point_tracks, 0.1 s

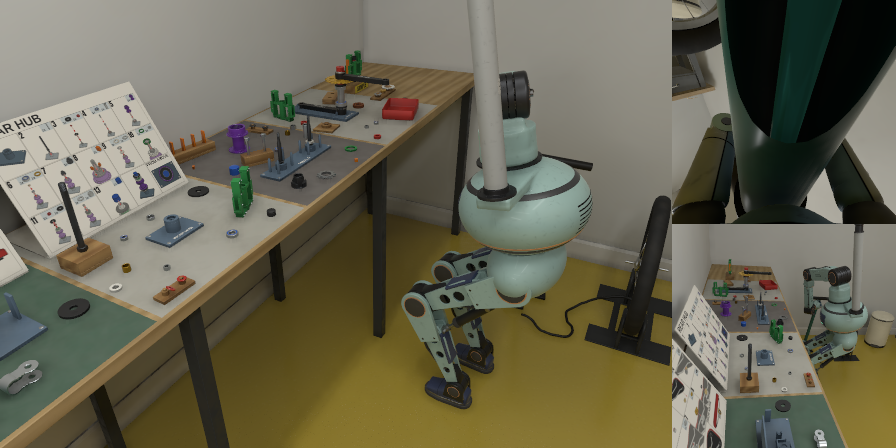R 845 -193 1974, 93 -21 29, -33 -82 47, 0, tips 0 -11 141, 1 -2 141, -8 -1 140. Base. Camera 1428, -4 -86 -50
0: (538.5, 176.6, 1.939)
1: (567.0, 172.5, 1.969)
2: (564.0, 168.2, 1.978)
3: (0.000, -0.011, 0.141)
4: (0.001, -0.002, 0.141)
5: (-0.008, -0.001, 0.140)
base: (0.000, 0.000, 0.000)

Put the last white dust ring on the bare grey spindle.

0: (537.4, 177.4, 1.933)
1: (568.6, 176.5, 1.952)
2: (563.0, 167.4, 1.972)
3: (0.000, 0.005, 0.131)
4: (-0.022, -0.015, 0.119)
5: (0.015, -0.011, 0.122)
